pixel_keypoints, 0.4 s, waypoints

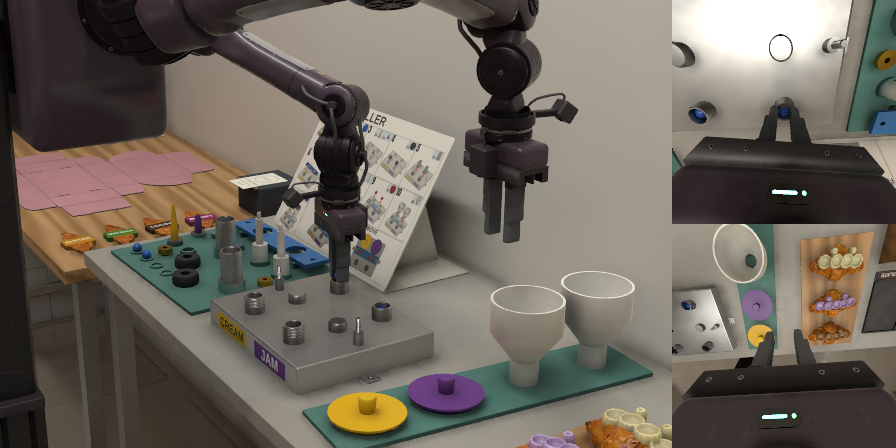R 212 6 1400, 1 94 33, 51 28 -81, 28. L 6 81 1841, 0 94 33, -39 -30 87, 17. Base. Camera 1613, -1 -94 -33

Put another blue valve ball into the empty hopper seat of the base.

R668369501652497500676513500 L502469500497563502508578497 B500500500
